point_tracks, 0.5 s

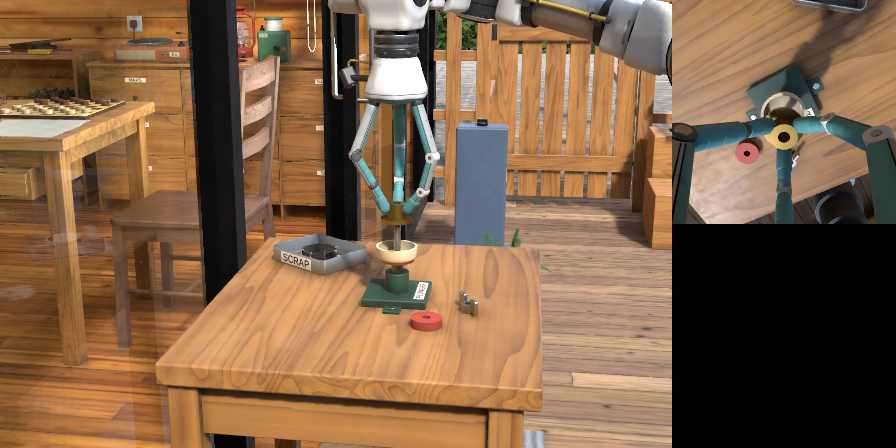R 83 -27 1341, 2 96 27, 93 -11 35, 20, tips 0 -16 198, 14 8 200, -15 9 199. Camera 1296, -2 -96 -27
0: (395.4, 116.9, 1.309)
1: (382.3, 204.7, 1.334)
2: (408.4, 201.6, 1.348)
3: (0.000, -0.016, 0.198)
4: (0.014, 0.008, 0.200)
5: (-0.015, 0.009, 0.199)

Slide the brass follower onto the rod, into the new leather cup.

0: (395.6, 147.4, 1.320)
1: (387.5, 233.2, 1.348)
2: (403.7, 231.1, 1.357)
3: (0.000, -0.006, 0.196)
4: (-0.001, 0.001, 0.194)
5: (0.000, 0.001, 0.194)
